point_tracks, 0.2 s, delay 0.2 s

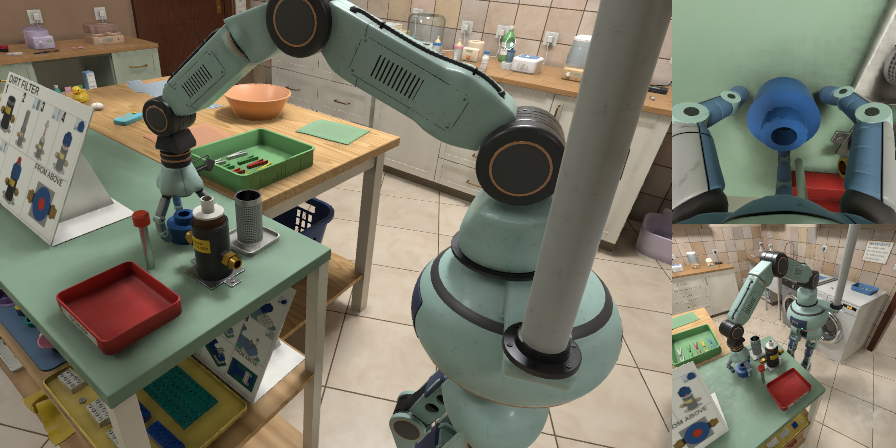R -333 3 973, -5 86 51, 52 46 -72, 88, tips 0 -52 146, 45 26 146, -45 26 146. Base. Camera 1391, 5 -85 -52
0: (177.9, 174.9, 0.911)
1: (178.7, 213.3, 1.012)
2: (191.8, 236.0, 0.934)
3: (0.000, -0.052, 0.146)
4: (0.045, 0.026, 0.146)
5: (-0.045, 0.026, 0.146)
base: (0.000, 0.000, 0.000)

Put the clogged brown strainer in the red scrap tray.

0: (174.1, 148.8, 0.881)
1: (175.9, 192.1, 0.977)
2: (187.8, 211.5, 0.907)
3: (0.000, -0.046, 0.146)
4: (0.041, 0.023, 0.147)
5: (-0.041, 0.023, 0.146)
